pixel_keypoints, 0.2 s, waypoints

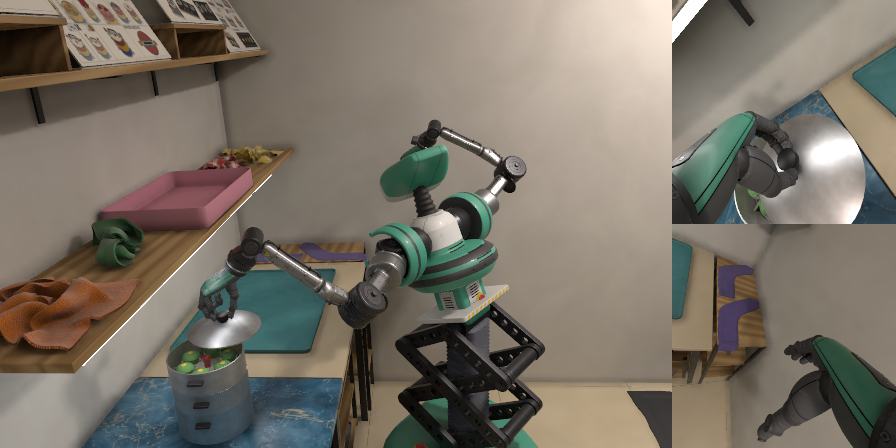R 298 -188 2240, 7 95 32, -73 -17 66, 96, tips 15 -12 123, 21 106 124, 4 106 125, -13 107 122, -28 104 102. L -286 226 1408, 8 94 33, 100 -6 -7, 25, tips 15 -27 124, 24 -66 125, 6 -66 125, -10 -43 56, -22 -42 51. Base. Camera 885, -8 -95 -31

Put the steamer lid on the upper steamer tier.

R572384500 L373580465387647467375649463t501481495i499509498m500511496r500500500l500500500
